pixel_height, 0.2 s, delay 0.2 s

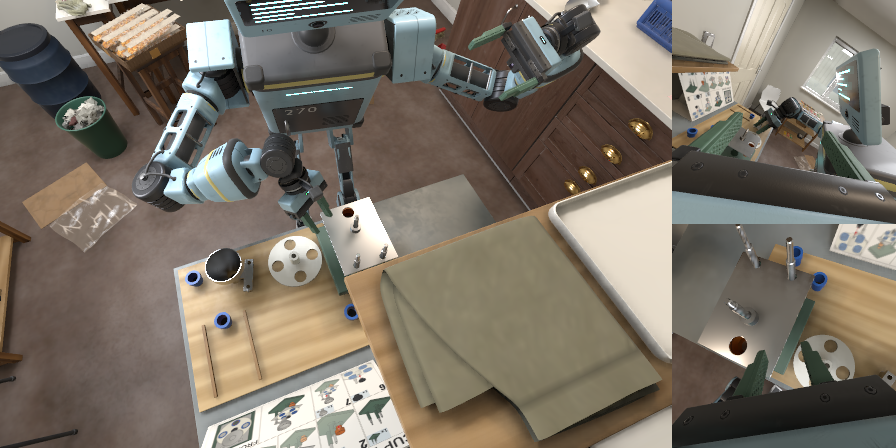R -40 716 383, 39 88 -27, -56 -1 -83, 46. L 305 426 567, -89 7 -46, -46 -31 83, 110. Base. Camera 900, 0 89 46, 100 0 0

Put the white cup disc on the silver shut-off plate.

R290233141489519486506 L490067474500500500500 B500500500
